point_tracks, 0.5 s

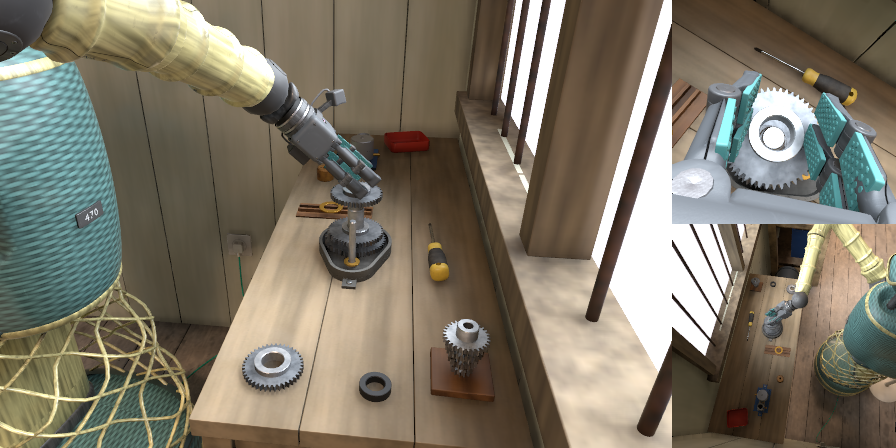R 42 -84 917, 69 56 45, 18 48 -86, 49. Camera 521, 0 -87 -49
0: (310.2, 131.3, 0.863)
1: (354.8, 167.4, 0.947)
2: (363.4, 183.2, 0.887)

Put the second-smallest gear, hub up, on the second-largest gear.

0: (309.7, 143.7, 0.873)
1: (354.4, 179.5, 0.953)
2: (361.6, 193.4, 0.902)
